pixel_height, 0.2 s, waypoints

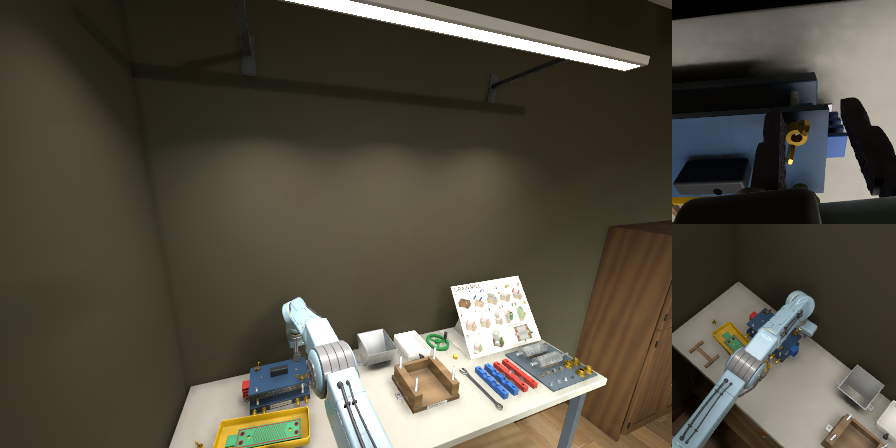R -153 674 750, -4 99 10, 92 0 40, 38. Base. Camera 773, 0 21 98, 100 0 0

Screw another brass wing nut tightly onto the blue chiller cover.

R300351099502500500500 B500500500
